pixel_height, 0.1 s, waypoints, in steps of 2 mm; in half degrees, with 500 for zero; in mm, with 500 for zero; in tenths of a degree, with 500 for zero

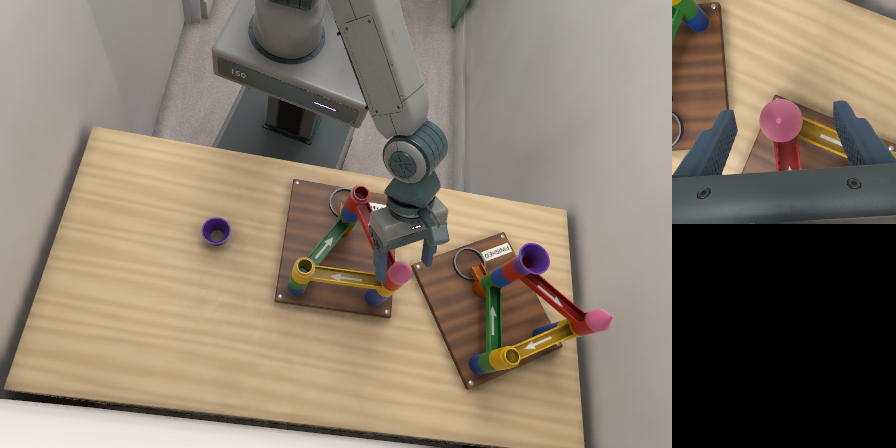R 247 767 240, 17 87 -45, -93 0 -36, 76. Base. Camera 1769, 16 92 37, 99 -17 0

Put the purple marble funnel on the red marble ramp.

R385253511500500500500 B500500500
